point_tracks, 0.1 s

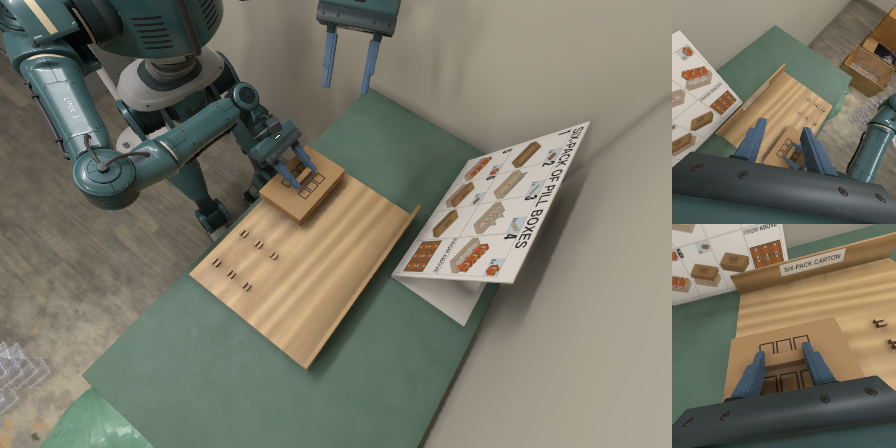R -78 -115 787, 60 71 37, -59 70 -40, 49. L 16 -218 512, -17 90 41, -98 -19 1, 48. Camera 739, 8 -43 -90
0: (268.1, 133.4, 0.742)
1: (311.2, 165.1, 0.801)
2: (292.9, 184.1, 0.773)
10: (360.9, -10.2, 0.463)
11: (323.6, 77.8, 0.512)
12: (366.8, 86.0, 0.512)

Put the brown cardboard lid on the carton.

0: (268.2, 134.1, 0.744)
1: (309.9, 166.9, 0.801)
2: (294.2, 183.2, 0.777)
10: (360.7, -10.4, 0.463)
11: (323.4, 77.6, 0.512)
12: (366.7, 85.8, 0.512)
